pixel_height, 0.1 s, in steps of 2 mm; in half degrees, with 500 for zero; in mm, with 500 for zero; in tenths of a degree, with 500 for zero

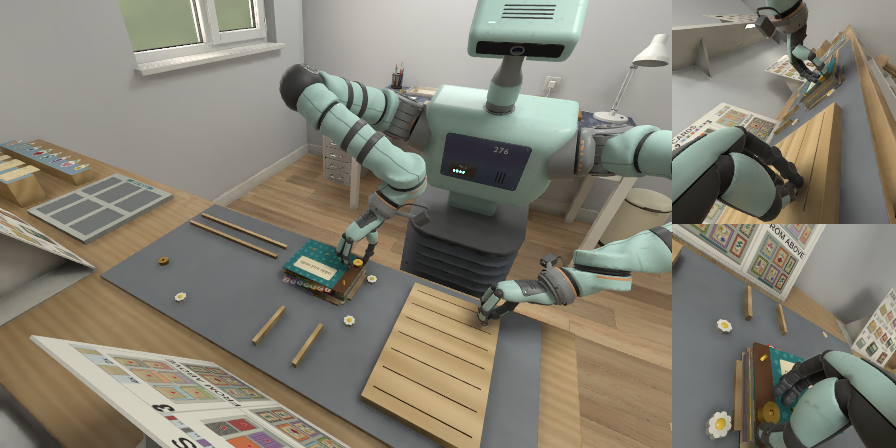R 53 467 520, -1 100 0, -93 -1 -36, 27, tips 13 19 104, 20 59 105, 5 59 105. L 282 488 389, -41 91 -4, 91 41 8, 0, tips 11 -37 100, 20 -39 104, 2 -40 104. Base. Camera 1345, 1 58 81, 100 -2 0

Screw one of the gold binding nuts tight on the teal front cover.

R356259439500448500501t500500500i500500500m500500500 L482317427500500499500t498503501i500501500m500499501 B500500500
